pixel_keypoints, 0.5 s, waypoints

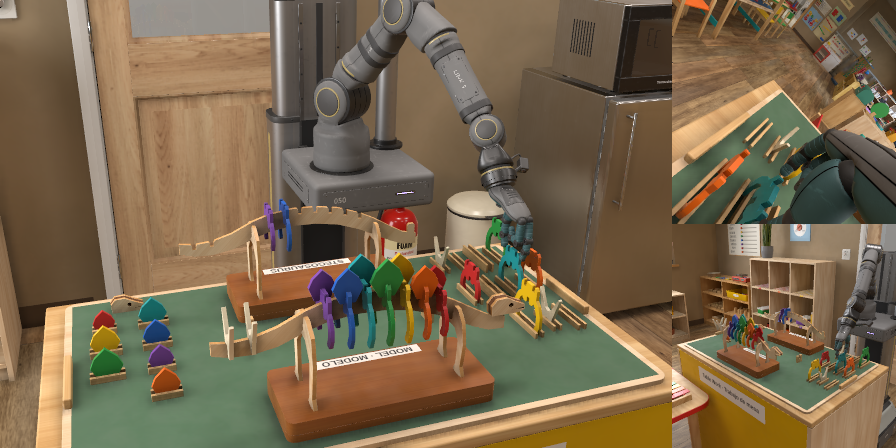R 327 45 1330, 0 92 39, 31 37 -87, 33, tips 13 7 105, 12 70 105, 5 37 62. Base. Camera 653, 0 -92 -39

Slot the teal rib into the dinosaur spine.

R681449503669533500682547505t500505500i501492500 B500500500
